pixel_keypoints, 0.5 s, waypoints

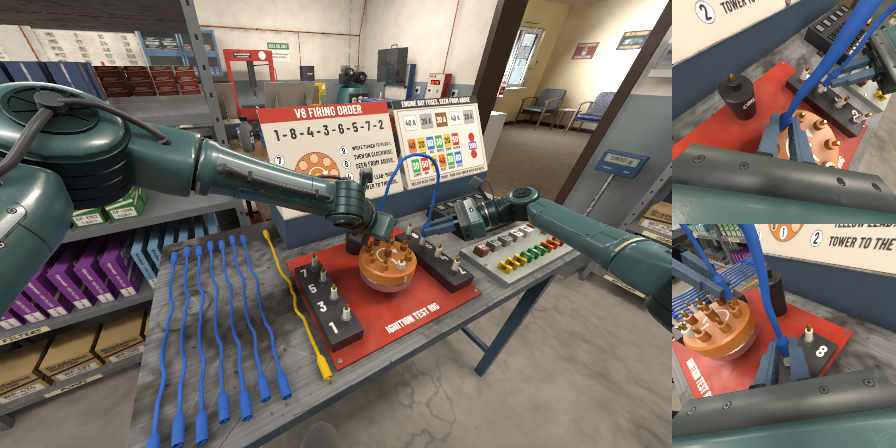R 248 14 627, -85 28 46, 24 -56 79, 14. L 96 18 556, 39 24 89, 84 30 -45, 14. Base. Camera 1344, 0 -83 -55

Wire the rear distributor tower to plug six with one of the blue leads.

R641486503591511512591505494 L524489505543512509536509498 B500500500
